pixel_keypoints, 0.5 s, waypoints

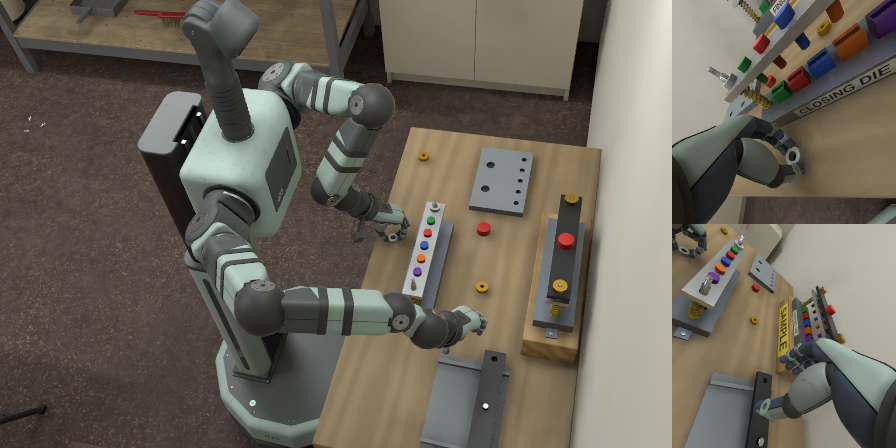R 240 221 1455, 12 61 79, 72 -60 35, 58, tips 13 4 105, 17 74 105, 3 75 106, -10 75 102. L 138 29 1801, 12 61 78, -96 26 -6, 20, tips 13 -22 104, 20 -54 105, 6 -54 105, -8 -34 55. Base. Camera 1461, -13 -61 -78

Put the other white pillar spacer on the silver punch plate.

R621619500606687499634646501t500500500i500500500m500500500r500500500 L552453470551503472560500471t501492498i500503499m499505498r500500496 B500500500
